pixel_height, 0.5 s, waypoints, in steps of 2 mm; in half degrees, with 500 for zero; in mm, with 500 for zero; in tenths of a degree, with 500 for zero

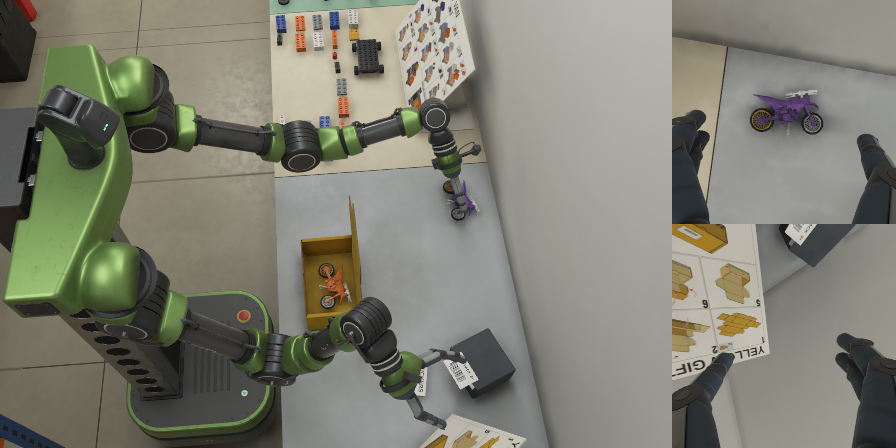R 188 1317 357, 82 56 -11, 30 -26 92, 114, tips 0 -66 146, 12 65 147, -12 65 147. L 287 1522 977, 30 95 4, 14 0 -99, 126, tips 0 87 138, 12 -86 139, -12 -86 139. Base. Camera 2419, -2 87 49, 100 3 0

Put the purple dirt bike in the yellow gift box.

R447389551500500500501t500500500i500500500m500500500 L453198410500499499500t500501501i500500501m500500500 B500500500
